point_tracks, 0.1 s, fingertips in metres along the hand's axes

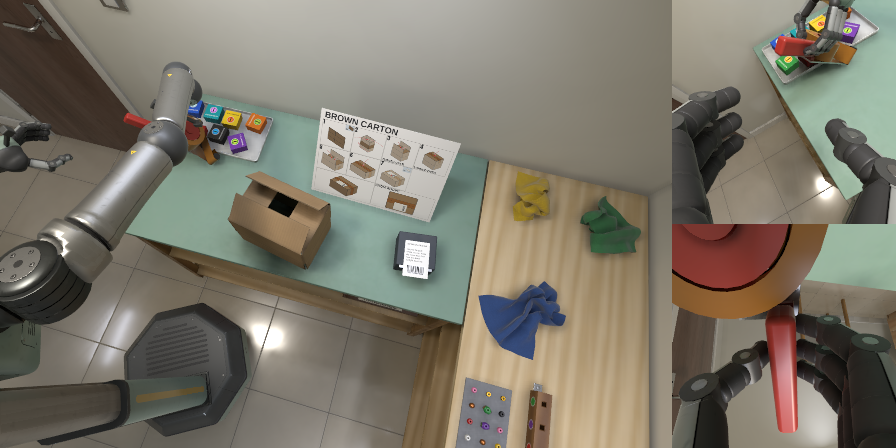R -574 -308 1243, -68 28 68, 3 94 -35, 16, tips 0 -18 145, 23 16 146, 0 15 146, -23 15 147. L -761 -212 1041, 44 -39 81, 67 74 -1, 71, tips 0 45 145, 23 -44 147, 0 -44 147, -23 -43 147. Base. Camera 1224, 0 -35 -94
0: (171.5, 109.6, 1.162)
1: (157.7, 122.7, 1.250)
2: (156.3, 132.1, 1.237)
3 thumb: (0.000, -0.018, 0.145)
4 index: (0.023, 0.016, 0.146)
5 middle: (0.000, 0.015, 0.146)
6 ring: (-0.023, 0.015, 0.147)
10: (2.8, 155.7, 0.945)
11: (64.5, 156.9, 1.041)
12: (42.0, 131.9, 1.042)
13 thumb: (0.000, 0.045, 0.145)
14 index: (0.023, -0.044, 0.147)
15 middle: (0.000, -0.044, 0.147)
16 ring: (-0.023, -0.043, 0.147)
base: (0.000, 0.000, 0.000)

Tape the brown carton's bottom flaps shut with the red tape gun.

0: (184.4, 109.2, 1.159)
1: (168.3, 115.6, 1.244)
2: (165.7, 120.8, 1.237)
3 thumb: (0.000, 0.014, 0.126)
4 index: (0.023, -0.001, 0.140)
5 middle: (0.000, -0.002, 0.139)
6 ring: (-0.023, -0.004, 0.139)
10: (3.1, 155.8, 0.944)
11: (65.0, 157.1, 1.041)
12: (42.1, 131.8, 1.041)
13 thumb: (0.000, 0.046, 0.145)
16 ring: (-0.023, -0.044, 0.147)
